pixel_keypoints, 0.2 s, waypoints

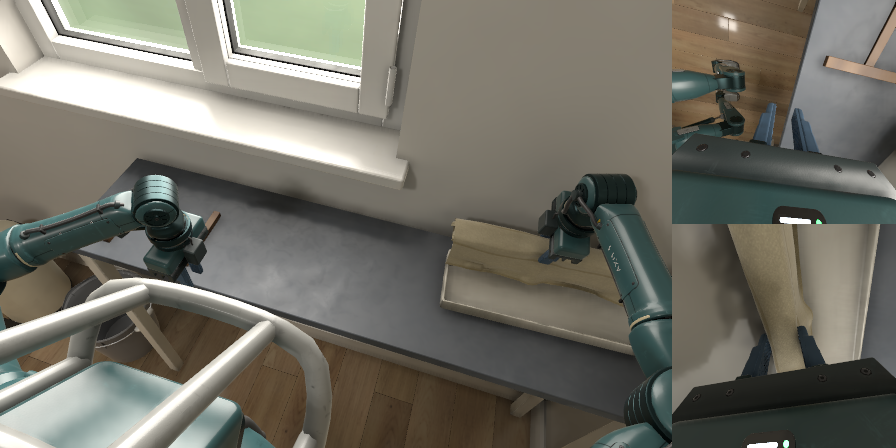R 398 44 796, 6 41 91, -25 89 -39, 38. L -270 96 789, -2 62 78, 33 -74 59, 24. Base. Camera 758, 1 -63 -78

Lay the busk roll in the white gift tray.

R756495501725516500724553503 L338518500
